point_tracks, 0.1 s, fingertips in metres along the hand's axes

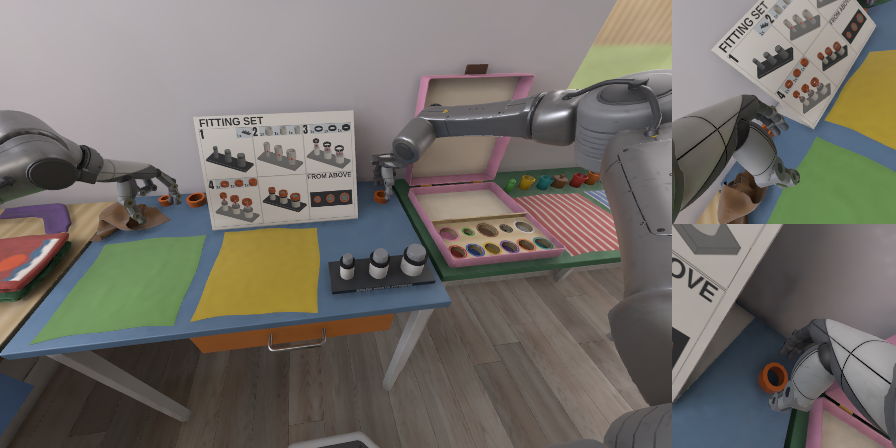R 149 -112 794, 0 74 67, -14 -67 73, 65, tips 12 10 134, 25 91 135, 7 91 135, -11 44 71. L -420 -37 586, 0 74 67, -38 62 -69, 67, tips 12 -10 134, 26 -93 136, 7 -93 135, -11 -44 71. Base. Head -8 42. Camera 1249, 0 -74 -67
0: (386.8, 153.2, 0.713)
1: (385.3, 195.8, 0.763)
2: (378.0, 180.8, 0.825)
3 thumb: (0.012, 0.010, 0.134)
4 index: (0.025, 0.091, 0.135)
5 middle: (0.007, 0.091, 0.135)
6 ring: (-0.011, 0.044, 0.071)
10: (129.3, 161.4, 0.506)
11: (140.9, 218.6, 0.557)
12: (172.8, 197.3, 0.616)
13 thumb: (0.012, -0.010, 0.134)
14 index: (0.026, -0.093, 0.136)
15 middle: (0.007, -0.093, 0.135)
16 ring: (-0.011, -0.044, 0.071)
base: (0.000, 0.000, 0.000)
head: (-0.139, 0.731)

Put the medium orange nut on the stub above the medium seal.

0: (386.6, 156.0, 0.719)
1: (385.1, 198.1, 0.768)
2: (377.8, 183.0, 0.831)
3 thumb: (0.012, 0.009, 0.134)
6 ring: (-0.011, 0.043, 0.071)
13 thumb: (0.011, -0.009, 0.134)
16 ring: (-0.011, -0.044, 0.070)
head: (-0.136, 0.730)
